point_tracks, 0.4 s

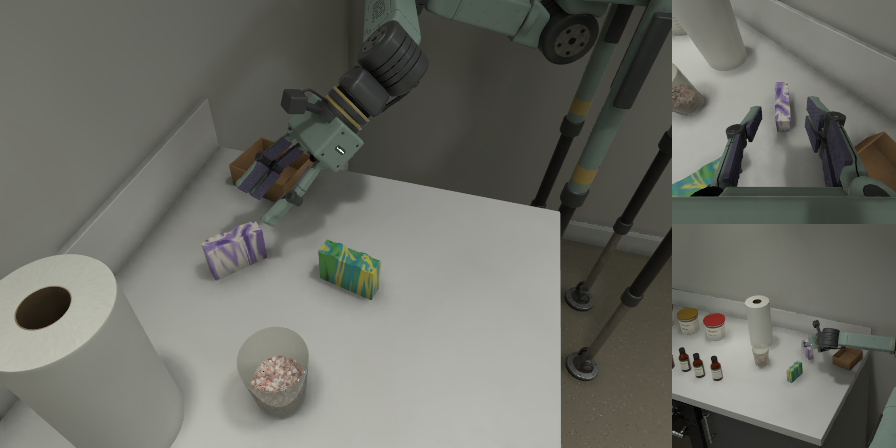R -97 -35 652, -69 70 19, -47 -63 62, 57. Camera 548, -2 -69 -72
0: (323.8, 132.1, 0.629)
1: (274.6, 214.9, 0.629)
2: (253.2, 181.1, 0.676)

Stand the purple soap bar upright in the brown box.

0: (295.1, 114.9, 0.592)
1: (265.0, 210.6, 0.614)
2: (241.8, 177.4, 0.660)
